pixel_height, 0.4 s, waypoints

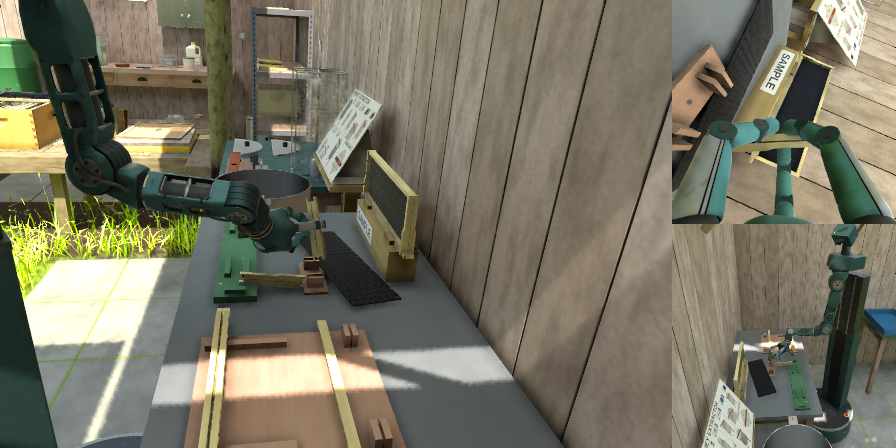R -42 425 1005, 60 20 78, 25 -97 5, 20, tips 0 -16 149, 5 3 151, -29 16 152. Base. Camera 554, 2 38 92, 100 -5 0

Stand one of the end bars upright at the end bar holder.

R318239124531543507485t500500499i489494493m514491495 B500500500
